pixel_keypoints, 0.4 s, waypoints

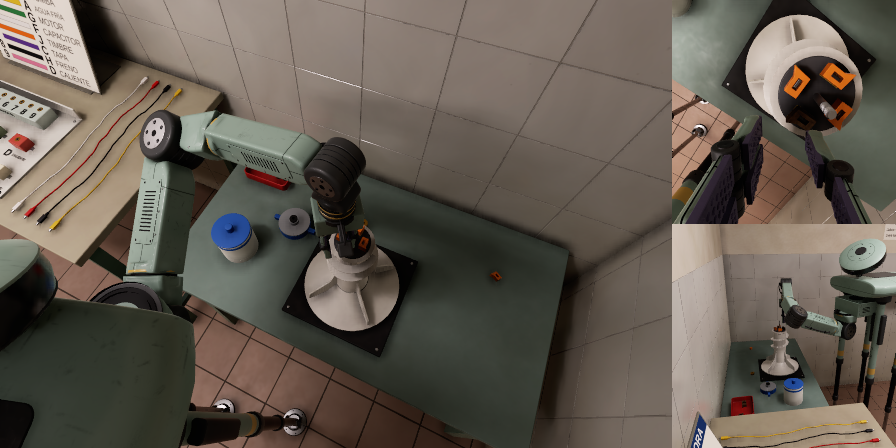R 6 38 745, 3 47 88, 98 -16 6, 36. Base. Camera 1029, -3 -47 -88

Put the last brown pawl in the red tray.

R507495541496528546520543524 B500500500
